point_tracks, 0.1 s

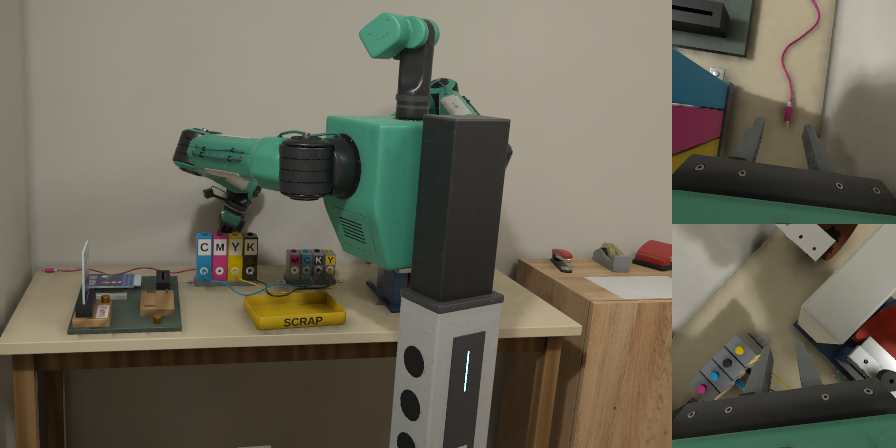R 59 5 2052, 12 81 58, 92 13 -37, 28. L -356 71 2154, -46 88 10, -20 -22 96, 47. Base. Camera 637, 6 -97 -22
0: (351.6, 189.1, 1.982)
1: (348.0, 223.8, 2.061)
2: (364.2, 226.1, 2.043)
10: (231.6, 211.0, 2.142)
11: (212.9, 244.4, 2.186)
12: (213.9, 250.1, 2.122)
base: (0.000, 0.000, 0.000)

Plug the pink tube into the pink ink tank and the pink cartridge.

0: (351.7, 189.3, 1.982)
1: (348.2, 223.8, 2.061)
2: (364.2, 226.3, 2.043)
10: (231.3, 215.6, 2.144)
11: (212.4, 248.8, 2.188)
12: (214.0, 254.9, 2.124)
